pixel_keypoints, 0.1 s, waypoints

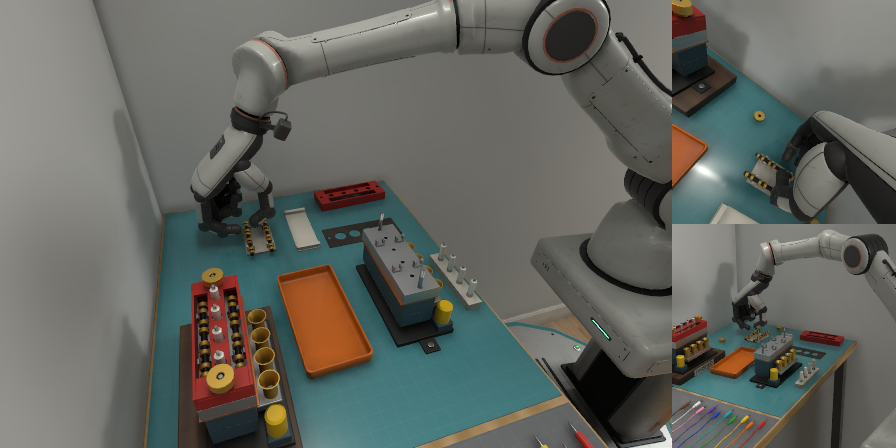R -167 10 714, 22 74 63, -93 36 -10, 5, tips 24 48 154, 25 86 157, 9 62 105, -14 57 94, -31 55 84. Base. Camera 462, 1 -81 -59

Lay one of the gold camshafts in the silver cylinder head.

R388449523417520521408525522t500500500i501500500m500501500l501500500 B500500500
